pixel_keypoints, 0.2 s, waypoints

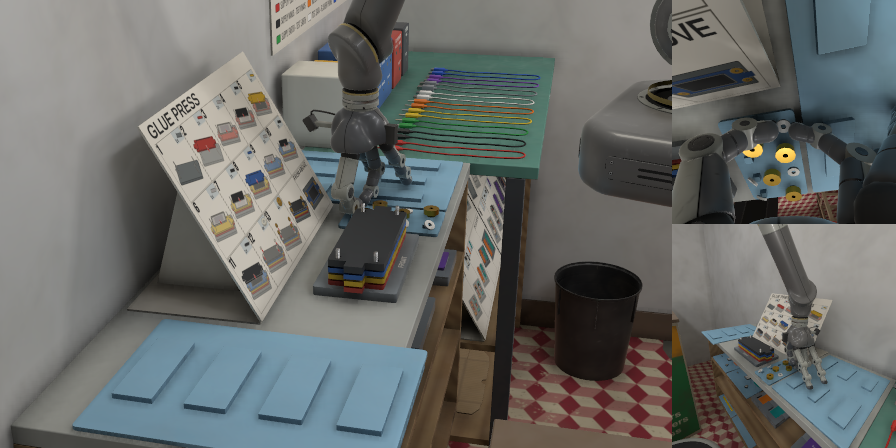R 41 -31 1612, 1 92 40, 47 -35 81, 11, tips 0 -19 158, 30 124 157, 0 15 160, -30 124 157. Base. Camera 616, -1 -92 -39

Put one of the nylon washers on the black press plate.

R523372500520474503526469497t500500499i500500500m500498500r500500500 B500500500
